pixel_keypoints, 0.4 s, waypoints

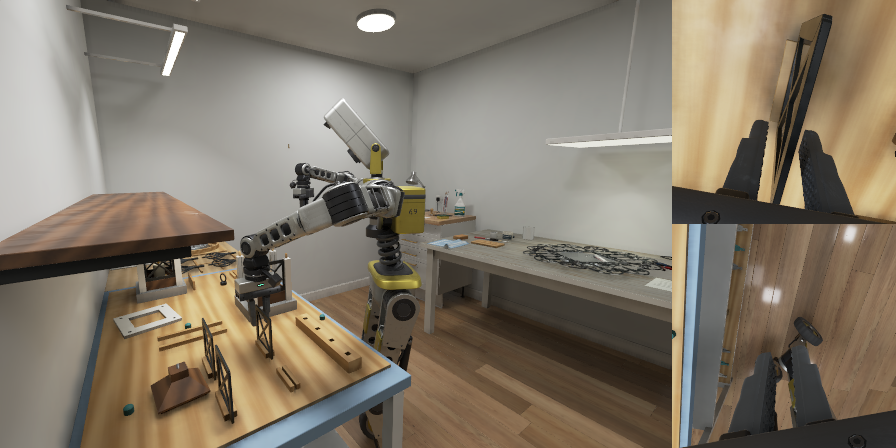R -155 -55 1493, 1 99 17, 51 -15 85, 14. L -210 262 839, 2 99 17, -84 11 -54, 26. Base. Camera 486, -1 -99 -17

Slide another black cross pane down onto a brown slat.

R467445500 L421585503415650503431643503 B500500500
